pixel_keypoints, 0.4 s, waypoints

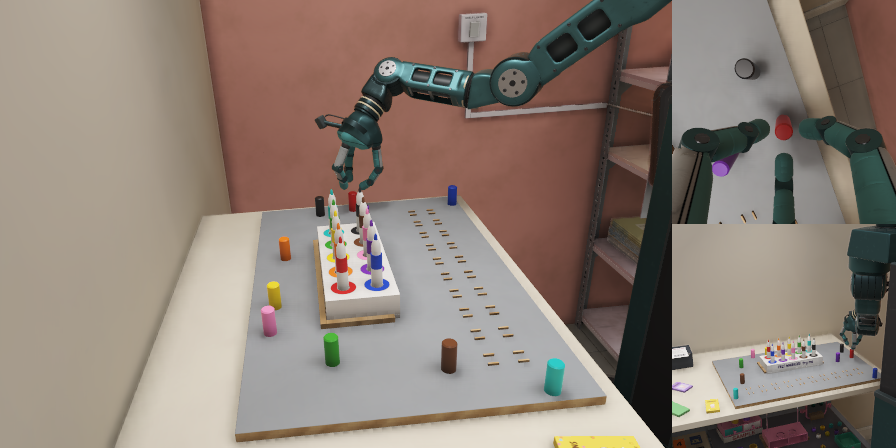R 37 -98 1211, -13 87 48, 72 -25 65, 33, tips 0 -24 152, 22 12 153, -21 12 152. Camera 498, -6 -91 -41

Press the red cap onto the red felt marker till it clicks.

R525366504506444502524436505t500500500i500500500m499500500
